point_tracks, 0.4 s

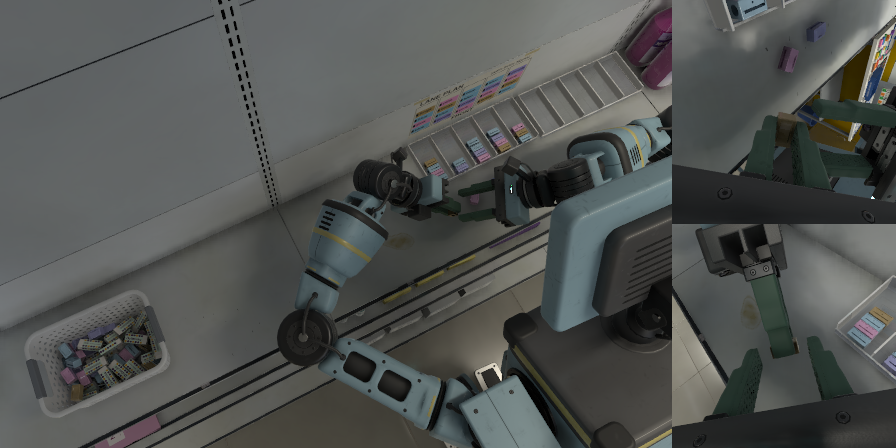R 262 -38 1125, -77 18 62, 6 -94 34, 44. L 235 -32 1145, 76 23 61, 65 -21 -73, 16. Base. Camera 2136, 1 -34 -94
0: (522.6, 191.4, 1.051)
1: (465.0, 218.8, 1.115)
2: (464.3, 189.5, 1.136)
10: (409.7, 191.7, 1.072)
11: (456.3, 205.2, 1.132)
12: (442.4, 209.3, 1.158)
base: (0.000, 0.000, 0.000)

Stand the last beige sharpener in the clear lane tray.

0: (509.7, 194.1, 1.066)
1: (453.6, 220.9, 1.129)
2: (453.2, 192.0, 1.151)
10: (409.7, 191.6, 1.072)
11: (455.5, 205.5, 1.133)
12: (443.1, 209.1, 1.156)
